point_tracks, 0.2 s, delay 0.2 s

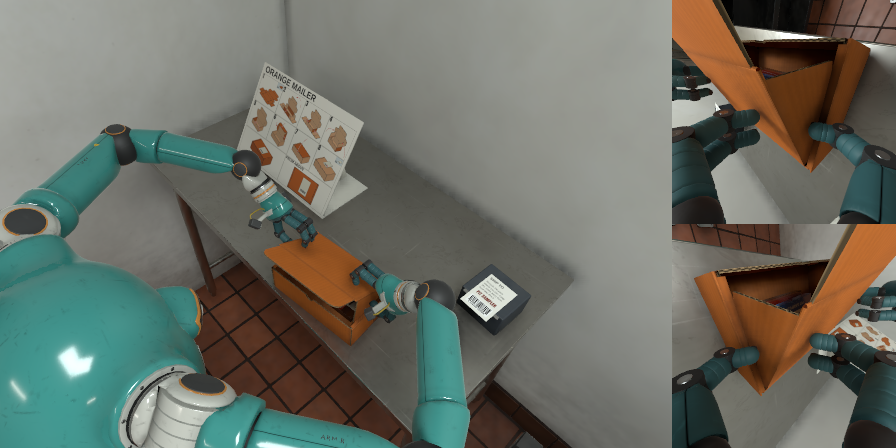R 64 151 1021, -48 7 87, -46 -87 -19, 49, tips 0 -34 129, 12 33 131, -12 32 131. L -80 52 1106, 55 80 24, -56 15 81, 48, tips 0 33 130, 12 -31 131, -12 -32 131. Base. Camera 972, 2 -67 -74
0: (395.7, 294.2, 0.916)
1: (370.5, 303.2, 1.027)
2: (356.8, 277.4, 1.014)
3: (0.000, -0.034, 0.129)
4: (0.012, 0.033, 0.131)
5: (-0.012, 0.032, 0.131)
10: (273.3, 204.6, 1.078)
11: (295.2, 246.0, 1.134)
12: (309.3, 243.0, 1.079)
13: (0.000, 0.033, 0.130)
14: (0.012, -0.031, 0.131)
15: (-0.012, -0.032, 0.131)
base: (0.000, 0.000, 0.000)

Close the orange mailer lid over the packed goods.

0: (398.5, 296.7, 0.916)
1: (370.6, 306.9, 1.023)
2: (361.6, 278.9, 1.017)
3: (0.000, -0.033, 0.130)
4: (0.012, 0.030, 0.131)
5: (-0.012, 0.033, 0.131)
10: (272.1, 204.0, 1.083)
11: (292.0, 247.1, 1.135)
12: (309.3, 240.9, 1.089)
13: (0.000, 0.033, 0.129)
14: (0.012, -0.030, 0.131)
